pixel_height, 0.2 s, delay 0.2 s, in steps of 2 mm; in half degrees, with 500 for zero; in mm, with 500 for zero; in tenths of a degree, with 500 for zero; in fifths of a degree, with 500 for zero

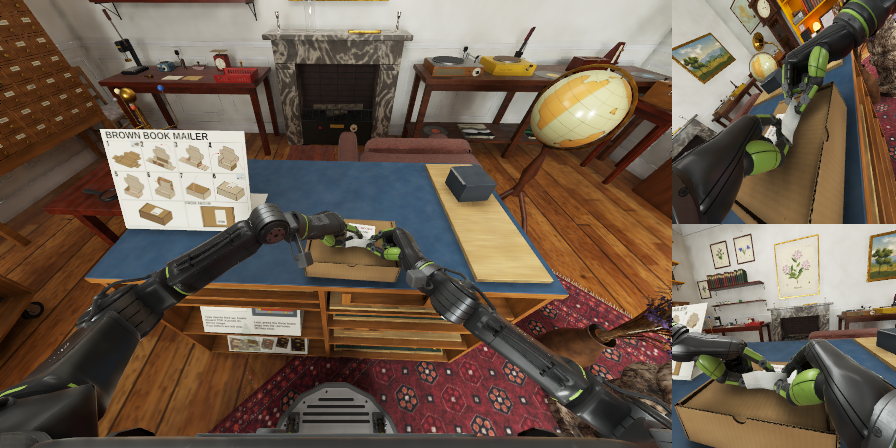R 91 454 351, -70 57 43, 19 -43 88, 0, tips 17 42 124, 17 53 125, 7 45 63, -10 43 56, -22 42 51. L 9 483 372, 24 96 14, -82 28 -50, 0, tips 33 -78 95, 30 -107 122, 5 -40 64, -10 -38 59, -22 -37 55. Base. Head 0 47. Camera 1391, 0 73 68, 100 0 0

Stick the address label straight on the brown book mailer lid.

R372244468500500500500t501511496i501491496m500500500r500500500l500500500 L337246451499500502500t500500499i497508502m500500500r500500500l500500499 B500500500
